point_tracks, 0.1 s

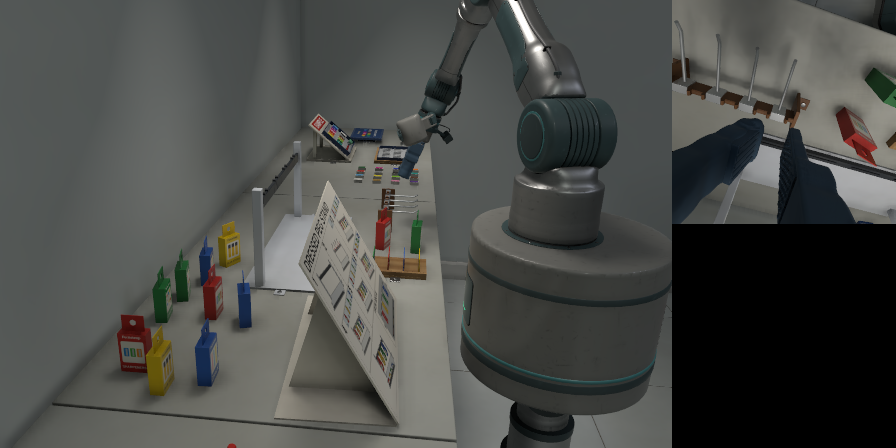R 187 -139 1679, -36 86 36, -12 34 -93, 20. Base. Camera 611, 1 -94 -34
0: (421.5, 131.7, 1.636)
1: (403.6, 170.1, 1.698)
2: (403.5, 173.9, 1.661)
base: (0.000, 0.000, 0.000)

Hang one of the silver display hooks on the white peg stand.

0: (421.1, 134.8, 1.641)
1: (403.2, 172.8, 1.703)
2: (403.0, 176.8, 1.666)
